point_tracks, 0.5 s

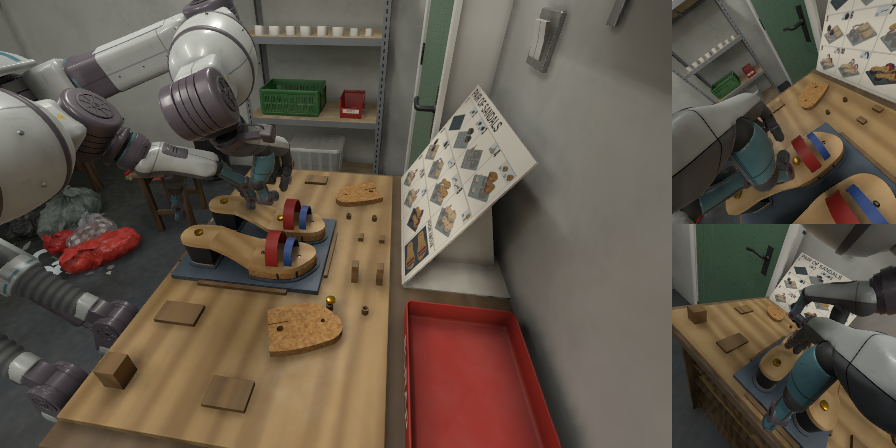R -251 -38 686, 12 69 71, 97 -24 8, 119, tips 21 -14 152, 30 130 153, 6 130 154. L -119 -59 687, 7 79 60, -31 59 -74, 8, tips 24 -38 133, 26 -79 135, 9 -54 93. Base. Camera 463, 0 -81 -59
0: (188.6, 156.1, 0.601)
1: (179.8, 212.8, 0.680)
2: (246.9, 196.7, 0.692)
3: (0.021, -0.014, 0.152)
4: (0.030, 0.130, 0.153)
5: (0.006, 0.130, 0.154)
10: (265.5, 139.4, 0.614)
11: (274.1, 198.0, 0.676)
12: (280.1, 190.8, 0.697)
13: (0.024, -0.038, 0.133)
14: (0.026, -0.079, 0.135)
15: (0.009, -0.054, 0.093)
base: (0.000, 0.000, 0.000)

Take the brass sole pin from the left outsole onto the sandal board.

0: (189.1, 156.3, 0.601)
1: (180.2, 213.1, 0.680)
2: (247.3, 196.9, 0.692)
3: (0.022, -0.014, 0.151)
5: (0.006, 0.131, 0.154)
10: (265.1, 157.5, 0.627)
11: (275.0, 213.2, 0.690)
12: (278.6, 205.3, 0.712)
